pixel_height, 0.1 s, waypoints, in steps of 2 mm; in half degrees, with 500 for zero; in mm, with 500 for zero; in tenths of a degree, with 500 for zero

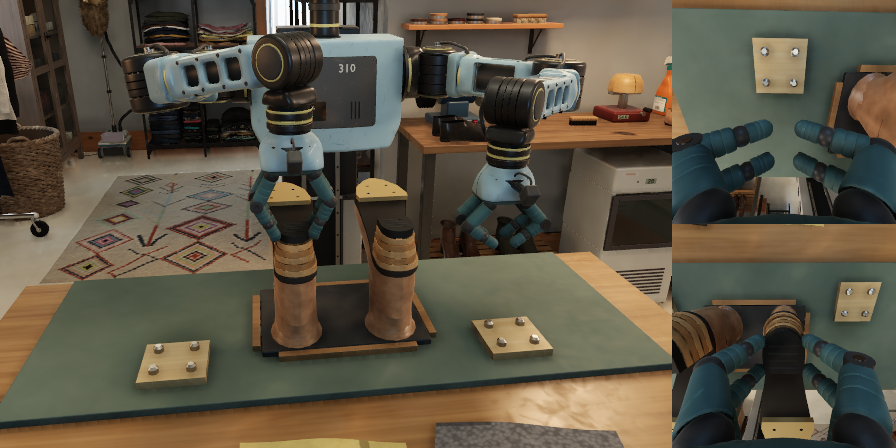R -59 302 744, 0 100 0, -99 0 -14, 36, tips 18 -26 130, 19 26 131, -19 28 130, -19 -29 131. L 244 366 811, 0 100 0, -99 0 -14, 18, tips 18 17 108, 19 -17 108, -19 -17 108, -19 17 108. Base. Camera 1383, 0 37 93, 100 0 0

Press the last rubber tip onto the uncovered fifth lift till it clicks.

R292225540500501500486t500502500i500498500m500489498r500510498 L490283483499501500499t500500500i500500500m500500500r500500500 B500500500
